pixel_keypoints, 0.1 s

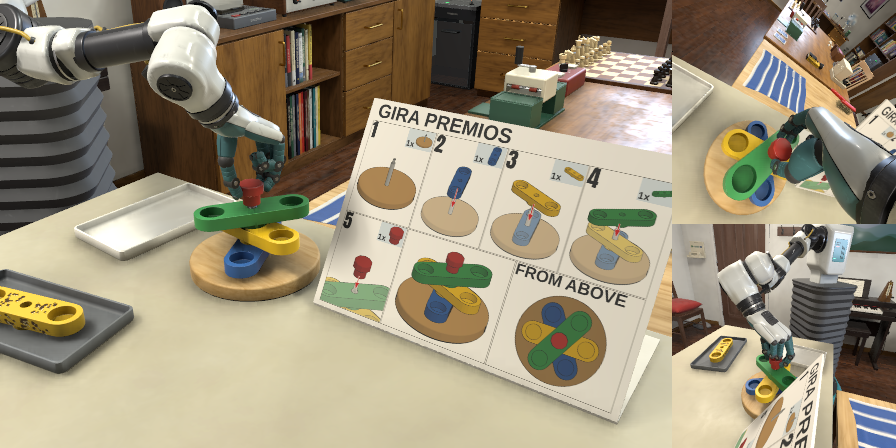R -125 -57 1028, 0 90 45, 72 -31 62, 32, tips 15 23 124, 24 69 125, 6 70 125, -10 40 66, -22 39 59. Base. Camera 544, 0 -90 -44

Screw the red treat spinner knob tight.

R409322500404445505424436495t501521495i498489498m500491497r500500497l501500497
